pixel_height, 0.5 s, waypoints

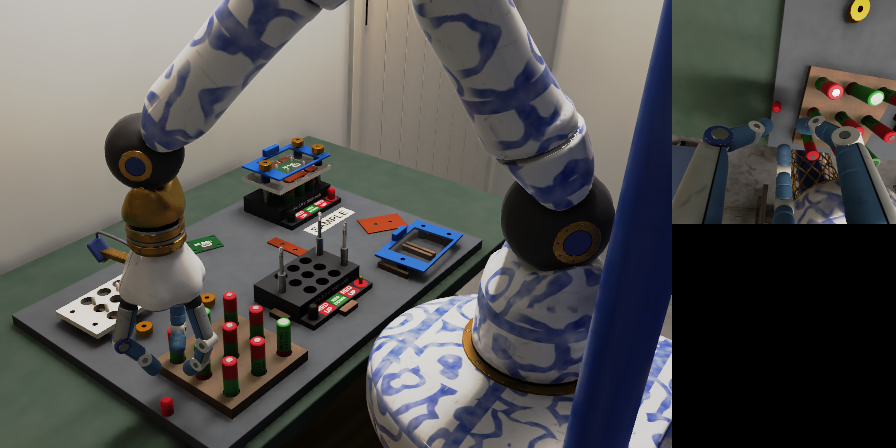R -175 533 651, 2 100 0, 86 -2 52, 30, tips 0 -23 146, 20 12 147, -20 11 147. Base. Camera 630, 1 48 88, 100 -2 0

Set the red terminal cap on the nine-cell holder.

R168383063500499502499t500500500i500499500m500500500 B500500500
